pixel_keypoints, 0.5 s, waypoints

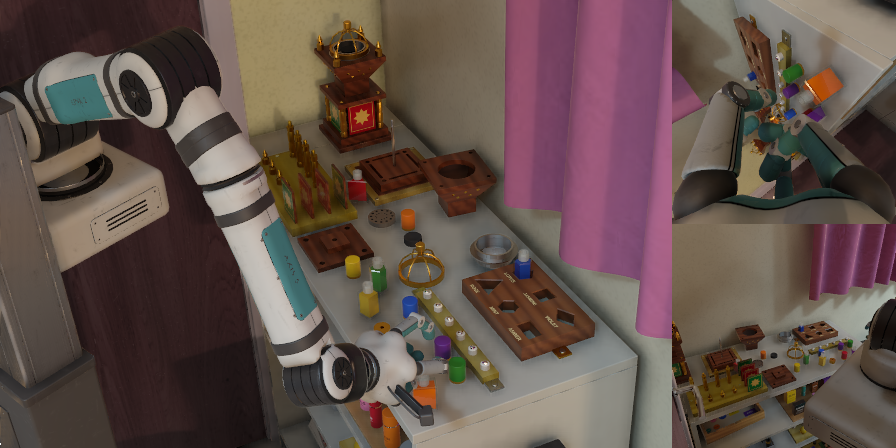R 119 198 1526, 56 3 83, -83 1 56, 31, tips 0 -27 147, -21 7 88, -10 -13 112, -15 21 147, -39 -13 146. Base. Camera 1115, -8 -83 -55

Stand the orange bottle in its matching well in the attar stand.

R539743515599734513566730515t500499499i501499506m499497493r500500500l500500500
